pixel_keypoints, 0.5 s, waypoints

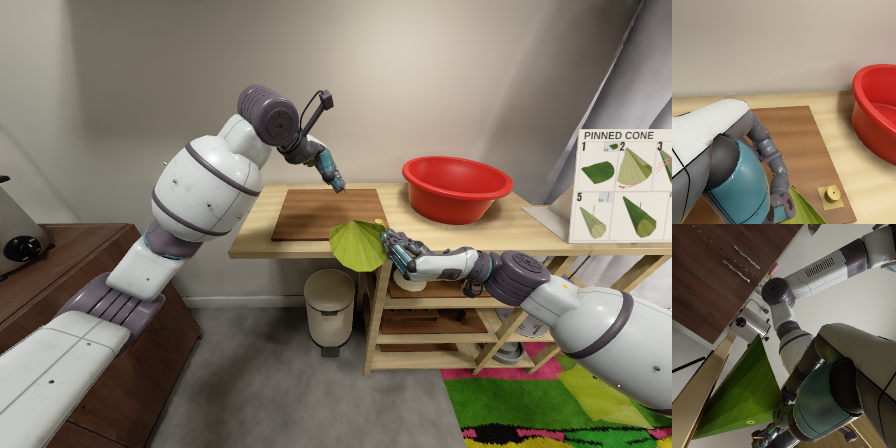R 123 28 517, -59 -58 57, -80 29 -53, 0, tips 21 51 152, 25 65 154, 9 56 78. L 17 -89 576, 57 72 39, 8 43 -90, 0, tips 24 -50 132, 28 -67 135, 9 -56 79. Base. Head 0 36. Camera 404, 0 -81 -58

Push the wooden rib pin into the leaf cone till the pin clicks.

R594571501555514501549519501t509525490i505476489m500500501 L435430518477472479477470482t501494498i501505497m500500500 B499501500
